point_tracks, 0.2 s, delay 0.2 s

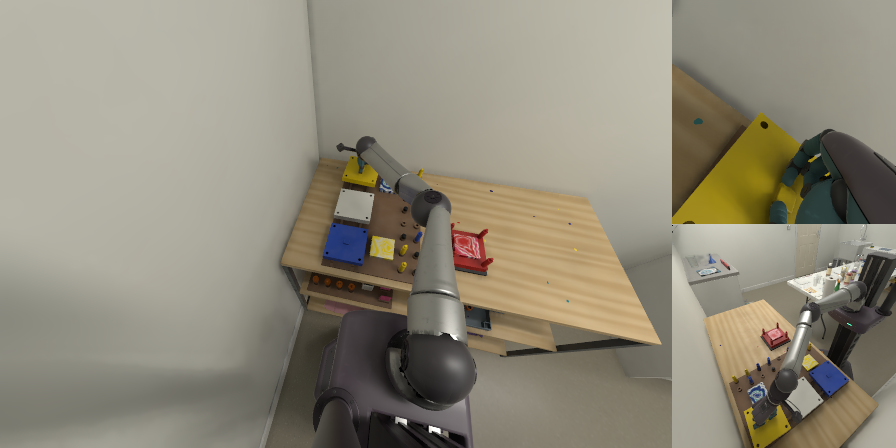R 120 -256 1041, 0 55 83, 22 -81 54, 9, tips 19 29 108, 18 60 109, 6 45 63, -10 43 57, -21 41 51. Base. Camera 802, 0 -55 -84
0: (363.6, 146.2, 0.941)
1: (360.3, 170.0, 1.034)
2: (361.3, 165.7, 1.049)
3: (0.019, 0.029, 0.108)
4: (0.018, 0.060, 0.109)
5: (0.006, 0.045, 0.063)
6: (-0.010, 0.043, 0.057)
7: (-0.021, 0.041, 0.051)
base: (0.000, 0.000, 0.000)

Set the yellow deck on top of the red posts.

0: (374.9, 146.1, 0.893)
1: (370.4, 170.4, 0.987)
2: (371.1, 167.3, 0.998)
3: (0.018, 0.035, 0.103)
4: (0.020, 0.047, 0.102)
6: (-0.010, 0.042, 0.057)
